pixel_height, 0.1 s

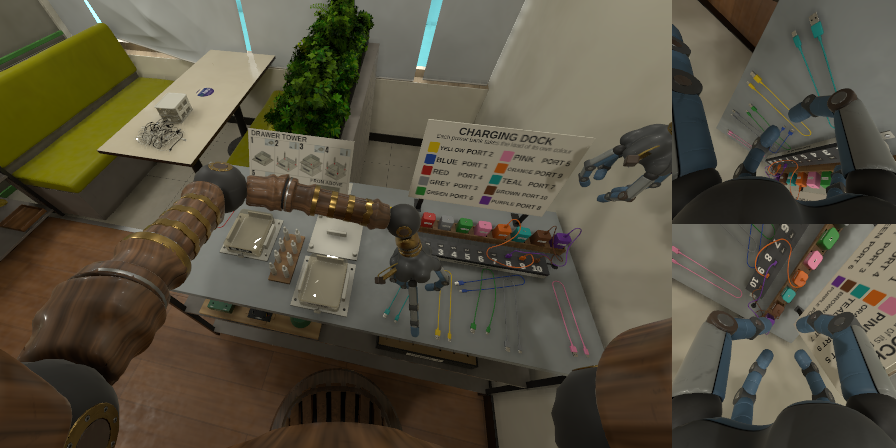R 710 516 497, -4 99 12, 34 -10 94, 56, tips 0 -38 179, 38 0 179, 0 38 179, -38 0 179. L 254 763 310, 34 91 -22, -89 39 23, 24, tips 0 22 163, 144 0 159, 0 -22 163, -146 0 158. Base. Head 0 54. Camera 885, 0 81 58, 100 0 0

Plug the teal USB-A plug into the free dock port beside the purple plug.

R598171415503488507500i500500500m500500500r500500500 L406292135519519517499i502500498m500500501r500500500 B500500500 E500500
